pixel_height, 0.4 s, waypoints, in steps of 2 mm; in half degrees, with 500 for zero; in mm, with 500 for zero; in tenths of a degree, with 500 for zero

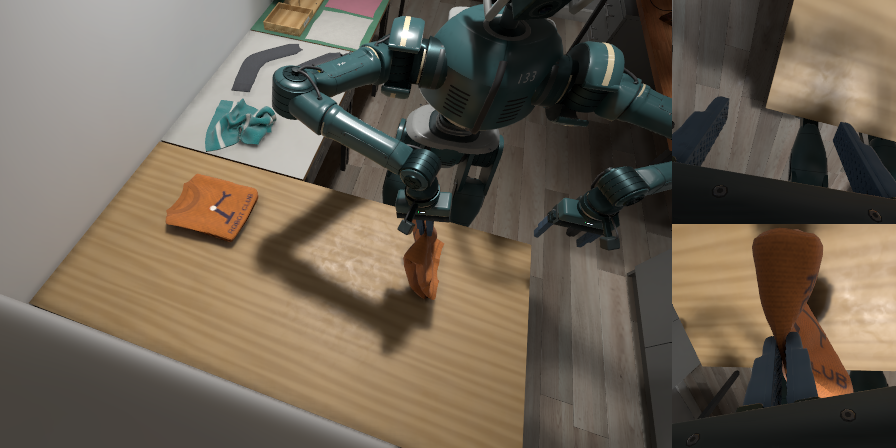R 220 689 383, 27 96 -9, -92 29 27, 6. L 558 723 384, 1 100 0, -96 1 27, 90. Base. Camera 1673, 1 87 50, 100 -1 0

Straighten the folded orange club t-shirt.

R426218515504500515501 L559236475500500500500 B500500500
